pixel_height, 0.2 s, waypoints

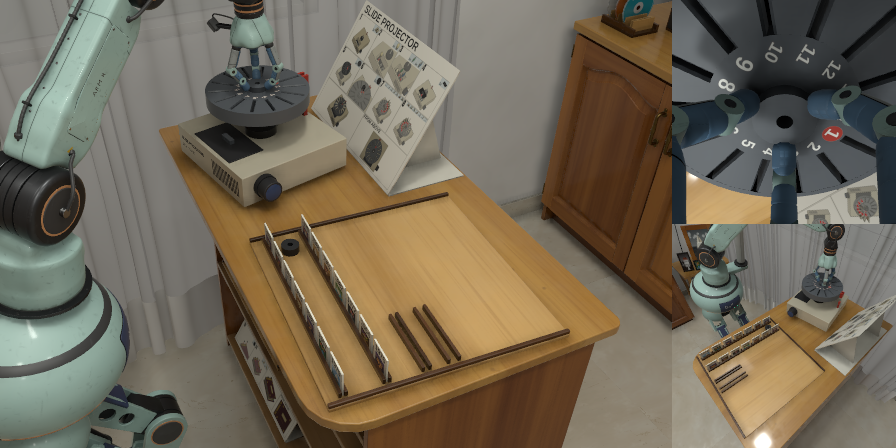R -168 716 1424, 3 100 0, 80 -2 60, 36, tips 0 -26 145, 22 13 145, -23 13 146. Base. Camera 918, 0 61 79, 100 0 0

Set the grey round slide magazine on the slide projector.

R256084194500500499485t500513495i483491492m518490492
